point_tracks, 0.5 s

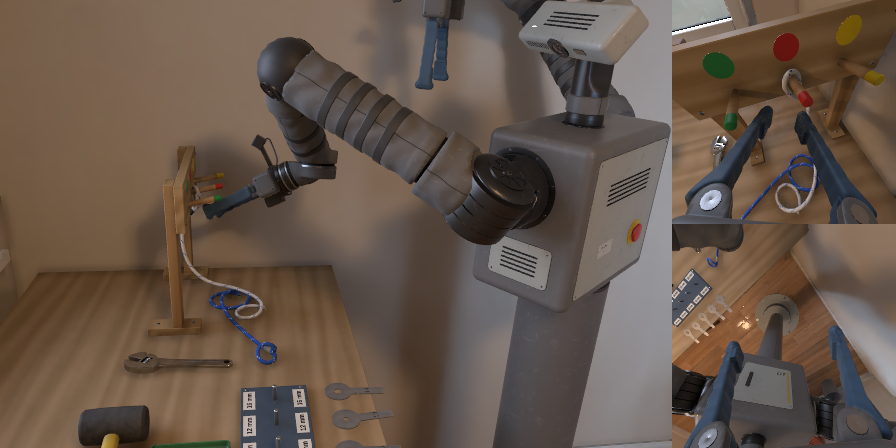R 195 -292 1211, -4 93 37, 37 -33 87, 124. L -263 -32 1315, -90 39 21, 20 -8 98, 34. Camera 704, 4 -93 -37
0: (437.9, 14.8, 1.166)
1: (423.1, 82.3, 1.148)
2: (439.6, 73.8, 1.273)
10: (262.4, 186.6, 1.289)
11: (219.3, 207.8, 1.341)
12: (209.6, 209.3, 1.288)

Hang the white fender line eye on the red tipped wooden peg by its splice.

0: (438.0, 14.8, 1.167)
1: (423.2, 82.3, 1.148)
2: (439.7, 73.8, 1.273)
10: (293.7, 191.1, 1.296)
11: (252.3, 213.8, 1.358)
12: (241.0, 216.2, 1.290)
